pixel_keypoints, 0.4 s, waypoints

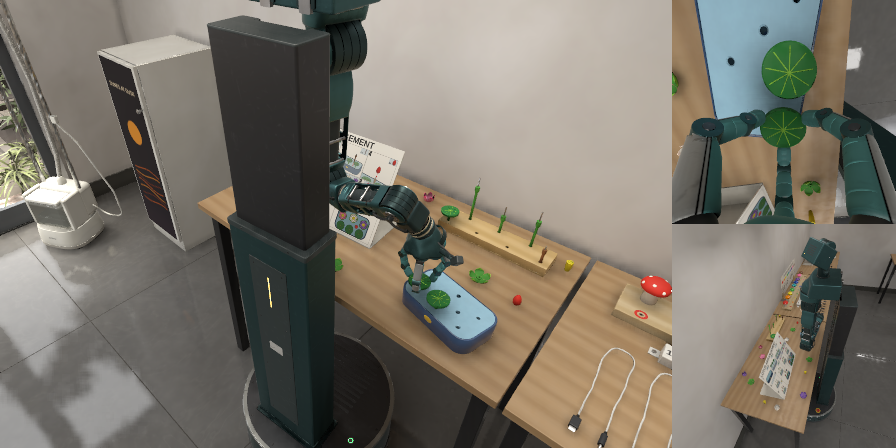R 205 135 1068, 1 80 60, -99 11 -13, 49, tips 0 -33 152, 28 16 152, -28 16 152. Base. Camera 845, 1 -80 -61

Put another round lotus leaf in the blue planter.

R587527504592581503572585505t500508498i490493496m511493496 B500500500
